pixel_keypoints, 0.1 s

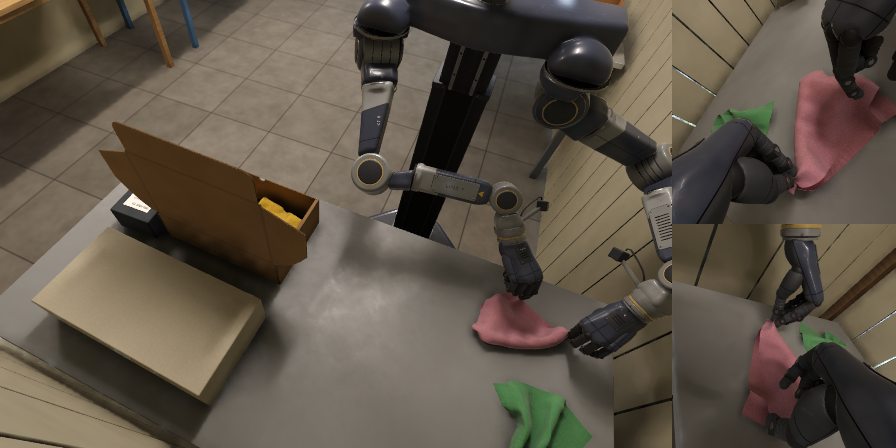R 436 156 903, 3 70 72, 38 66 -65, 19, tips 15 23 124, 16 70 125, 6 44 74, -10 40 66, -21 39 59. L 539 254 836, -4 58 81, 90 -34 29, 0, tips 12 -43 124, 21 -50 126, 5 -50 127, -13 -47 122, -28 -49 109. Base. Camera 1642, 4 -59 -81

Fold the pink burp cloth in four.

R696552499672586504686607500t500498500i500502500m500500500r500500500l500500500 L768636503738664503732669503t507464480i498521490m500513493r500500500l500499500 B500500500
